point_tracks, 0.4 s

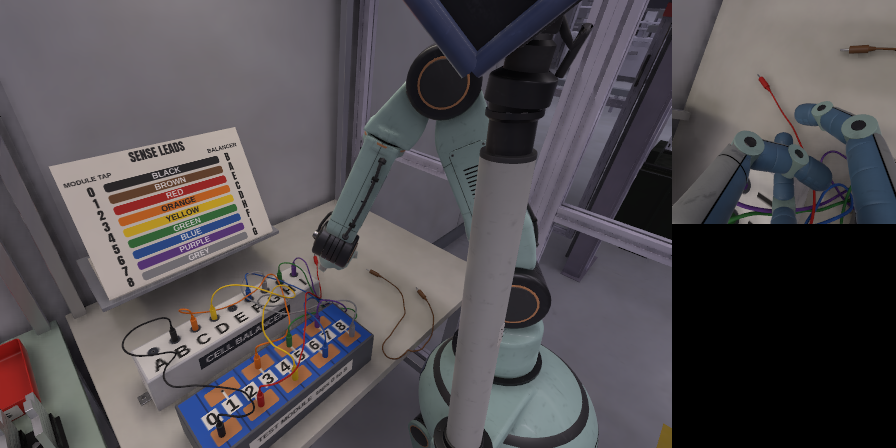R -3 78 961, -1 15 99, 39 91 -14, 28, tips 0 28 103, 16 10 146, -17 9 146. Base. Camera 742, 3 -84 -54
0: (334.2, 248.6, 0.842)
1: (330.2, 244.0, 0.964)
2: (337.3, 260.7, 0.958)
3: (0.000, 0.028, 0.103)
4: (0.016, 0.010, 0.146)
5: (-0.017, 0.009, 0.146)
base: (0.000, 0.000, 0.000)

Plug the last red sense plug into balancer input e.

0: (328.9, 246.4, 0.957)
1: (324.2, 244.4, 1.078)
2: (326.4, 260.4, 1.069)
4: (0.016, 0.010, 0.147)
